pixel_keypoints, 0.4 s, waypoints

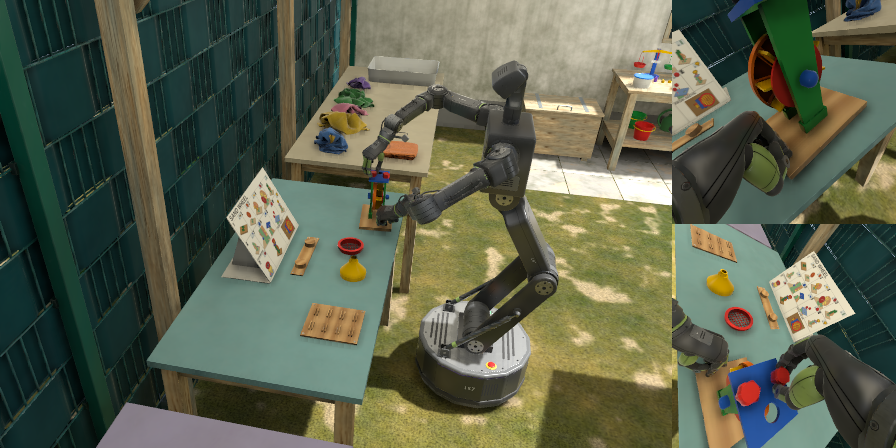R 159 -218 2403, -2 86 52, -83 27 -49, 19, tips 14 31 124, 24 65 125, 7 63 125, -10 41 59, -21 40 53. L 215 0 2429, 1 65 76, 88 35 -31, 0, tips 21 -44 80, 17 -48 124, 6 -44 75, -10 -40 66, -22 -38 60. Base. Camera 1282, 2 -85 -52

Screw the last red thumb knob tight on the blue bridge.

R538383500539423496533423503t503512496i499494498m500495498r500501498l500501499 L550474502552504501547502501t499500500i499497501m500500500r500500501l500500500 B500500500
